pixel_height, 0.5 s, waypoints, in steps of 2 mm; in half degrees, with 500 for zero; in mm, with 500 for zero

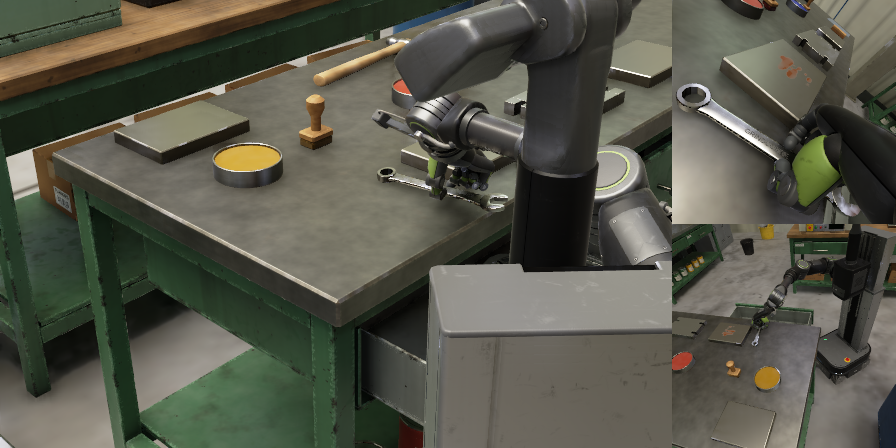R 166 676 1331, -12 99 10, 64 0 77, 7, tips 19 34 97, 21 64 97, 7 50 64, -12 46 58, -25 44 53. Camera 1505, -1 48 88, 100 1 0

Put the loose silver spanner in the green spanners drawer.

R447176430500500500493t501505497i500496498m500500500r500500500l500501499
